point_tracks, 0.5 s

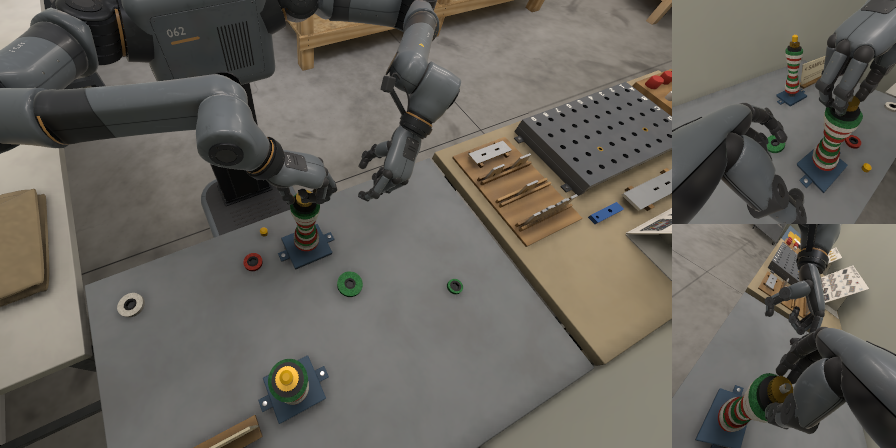R -61 -55 638, -6 50 86, 97 -17 17, 36, tips 17 20 124, 26 73 125, 6 73 125, -13 40 65. L 59 -91 704, -62 35 70, -5 -91 42, 39, tips 17 -8 116, 27 -84 117, 6 -43 75, -13 -40 66. Camera 1555, 6 -49 -87
0: (301.4, 151.2, 0.534)
1: (288.6, 196.9, 0.633)
2: (317.6, 192.1, 0.642)
3: (0.017, 0.020, 0.124)
4: (0.026, 0.073, 0.125)
5: (0.006, 0.073, 0.125)
6: (-0.013, 0.040, 0.065)
10: (406.8, 151.2, 0.620)
11: (361.9, 168.2, 0.716)
12: (364.2, 192.0, 0.692)
13: (0.017, -0.008, 0.116)
14: (0.027, -0.084, 0.117)
15: (0.006, -0.043, 0.075)
16: (-0.013, -0.040, 0.066)

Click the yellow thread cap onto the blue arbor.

0: (299.9, 151.7, 0.534)
1: (296.1, 203.0, 0.628)
2: (308.5, 186.3, 0.649)
3: (0.017, 0.026, 0.124)
4: (0.025, 0.067, 0.125)
5: (0.006, 0.067, 0.125)
6: (-0.013, 0.040, 0.066)
10: (407.1, 151.5, 0.620)
11: (362.2, 168.5, 0.716)
12: (364.5, 192.1, 0.692)
16: (-0.013, -0.040, 0.067)
